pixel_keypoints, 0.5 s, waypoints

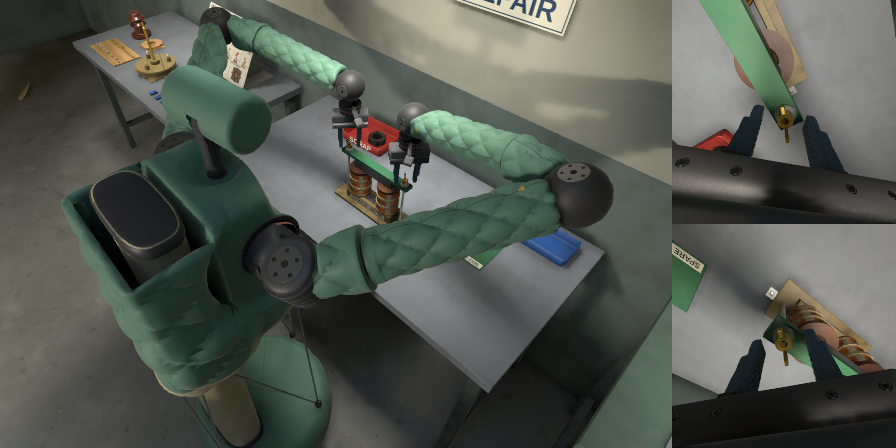R 209 -138 1321, 1 68 74, -100 5 -3, 46. L 45 -267 1442, 1 68 74, -100 4 -2, 46. Base. Camera 1092, -1 -68 -74

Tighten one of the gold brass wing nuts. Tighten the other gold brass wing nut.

R564392486571438489549441485 L521323513511372510529368514 B500500500
